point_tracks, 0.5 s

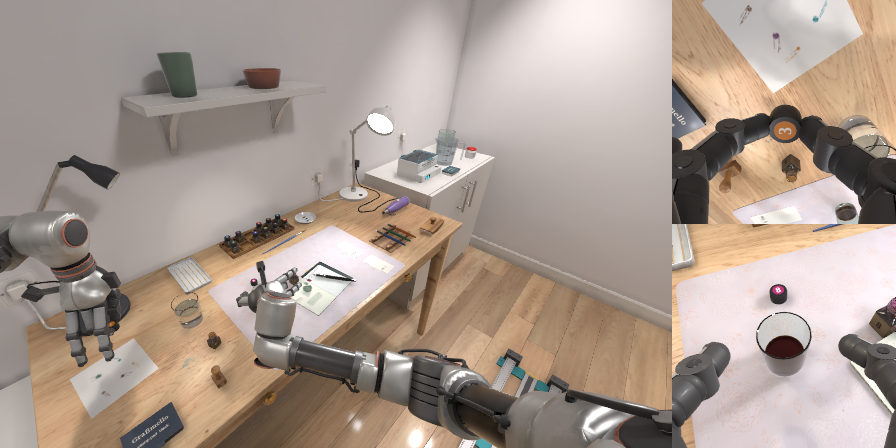R -209 185 813, -37 0 93, 89 -27 35, 71, tips 0 -45 144, 23 102 129, 0 44 146, -23 102 129. L -481 213 618, 0 84 54, -23 -52 82, 15, tips 0 18 144, 23 -78 145, 0 -15 146, -23 -78 145. Base. Camera 1423, 0 -85 -53
0: (267.0, 299.0, 0.702)
1: (244.3, 294.4, 0.797)
2: (276.3, 283.0, 0.829)
3: (0.000, -0.045, 0.144)
4: (0.023, 0.102, 0.129)
5: (0.000, 0.044, 0.146)
6: (-0.023, 0.102, 0.129)
10: (83.9, 281.5, 0.553)
11: (113.5, 316.3, 0.632)
12: (106.8, 329.5, 0.603)
13: (0.000, 0.018, 0.144)
14: (0.023, -0.078, 0.145)
15: (0.000, -0.015, 0.146)
16: (-0.023, -0.078, 0.145)
base: (0.000, 0.000, 0.000)

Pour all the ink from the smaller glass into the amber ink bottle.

0: (267.0, 300.6, 0.718)
1: (245.6, 295.6, 0.814)
2: (275.3, 284.9, 0.845)
3: (0.000, -0.043, 0.144)
4: (0.023, 0.103, 0.129)
5: (0.000, 0.041, 0.146)
6: (-0.023, 0.103, 0.129)
10: (83.9, 281.4, 0.553)
11: (112.1, 319.0, 0.626)
12: (108.2, 326.5, 0.609)
13: (0.000, -0.003, 0.135)
15: (0.000, 0.017, 0.128)
